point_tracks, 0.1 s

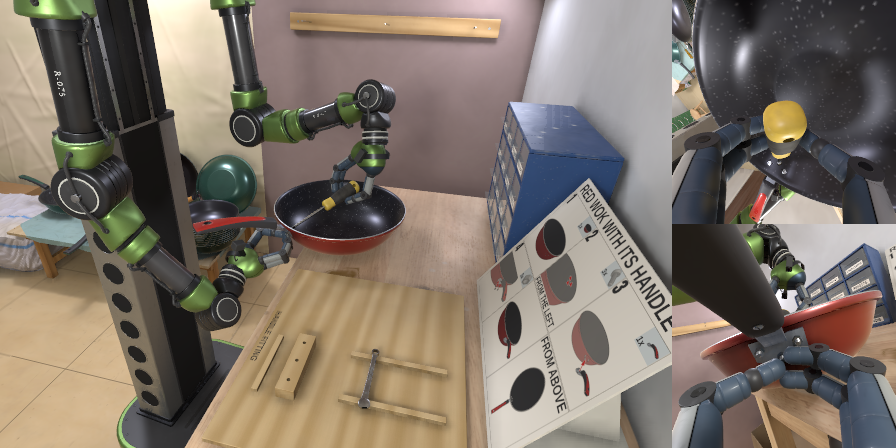R -114 23 993, 79 -54 28, 60 59 -54, 0, tips 0 -8 129, 12 8 131, -12 2 128. L 21 -75 1032, -49 70 52, 59 70 -39, 25, tips 0 21 144, 12 -21 145, -12 -21 146. Base. Camera 1439, 2 -87 -49
0: (243.1, 261.9, 0.959)
1: (284.3, 230.4, 0.999)
2: (288.8, 235.5, 0.988)
3: (0.000, -0.008, 0.129)
4: (0.012, 0.008, 0.131)
5: (-0.012, 0.002, 0.128)
10: (369.5, 153.9, 0.970)
11: (349.0, 198.7, 1.023)
12: (337.9, 186.2, 1.041)
13: (0.000, 0.021, 0.144)
14: (0.012, -0.021, 0.145)
15: (-0.012, -0.021, 0.146)
base: (0.000, 0.000, 0.000)

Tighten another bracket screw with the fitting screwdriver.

0: (243.1, 261.6, 0.959)
1: (284.3, 230.2, 0.999)
2: (288.9, 235.3, 0.988)
3: (0.000, -0.004, 0.127)
4: (0.012, -0.002, 0.124)
5: (-0.012, 0.001, 0.127)
10: (368.5, 154.5, 0.970)
11: (346.1, 197.2, 1.026)
12: (338.7, 188.9, 1.038)
13: (0.000, -0.006, 0.132)
14: (0.012, 0.002, 0.136)
15: (-0.012, 0.002, 0.137)
